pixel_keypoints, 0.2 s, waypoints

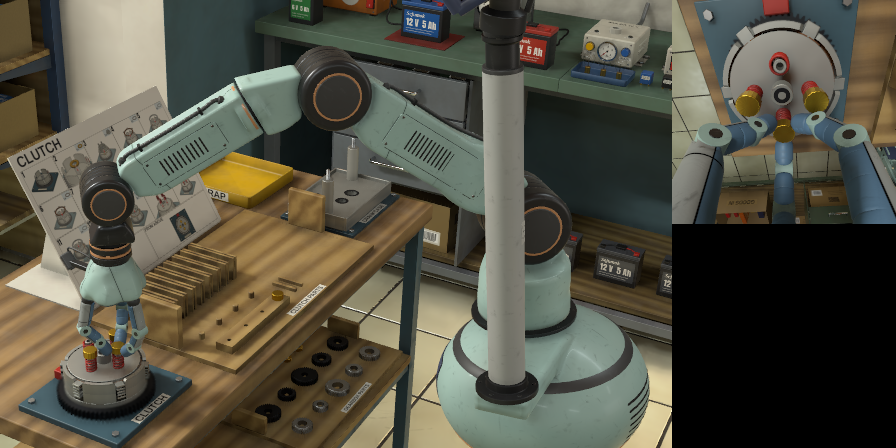R -329 180 1683, -3 89 46, 89 -18 41, 17, tips 0 -16 147, 14 8 147, -14 8 146. Base. Camera 1049, 3 -89 -46

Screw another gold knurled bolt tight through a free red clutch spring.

R277575499268682499296673501t500496500i503501500m497502500 B500500500
